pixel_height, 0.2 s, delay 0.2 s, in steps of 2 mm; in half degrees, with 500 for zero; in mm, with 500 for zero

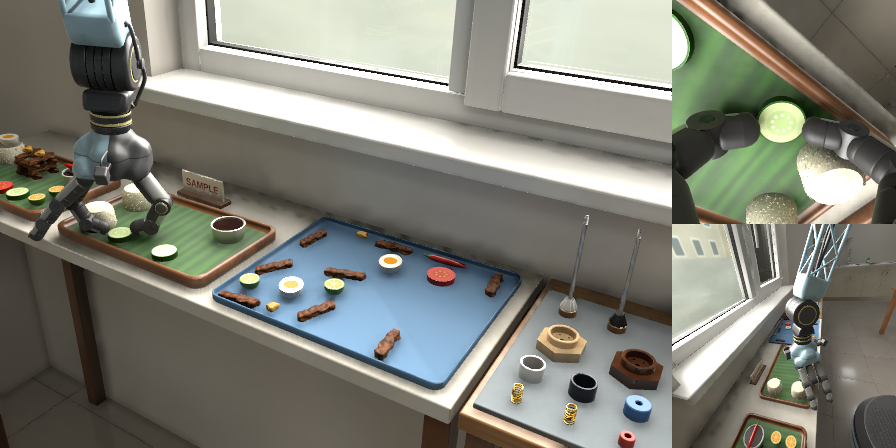R -343 512 969, -7 100 0, -100 -7 -6, 31, tips 0 -30 158, 30 118 162, 0 24 160, -30 121 160. Camera 1336, 1 45 89, 100 -2 0

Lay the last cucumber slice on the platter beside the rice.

R119229414500500500509t500497500i500503498m500506500r500502499
